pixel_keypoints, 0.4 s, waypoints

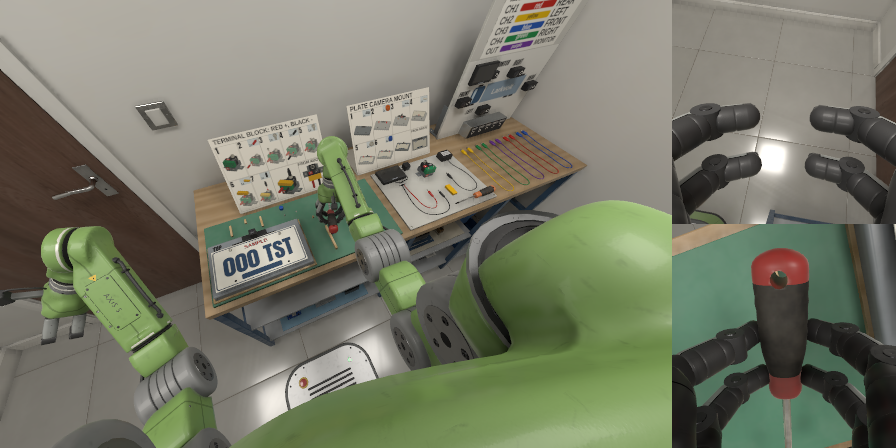R -16 -25 794, -3 67 74, -99 7 -10, 25, tips 18 -20 146, 18 20 147, -18 18 145, -18 -17 147. L -617 222 504, -60 70 38, -52 -70 48, 30, tips 18 23 130, 18 -23 131, -18 -23 130, -18 23 130. Base. Camera 758, 0 -57 -82

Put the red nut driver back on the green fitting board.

R511463564513492570505495567t501528486i501461479m501464480r501536479 L235599501228629504226663497t500500500i500500499m500500500r500500500 B500500500
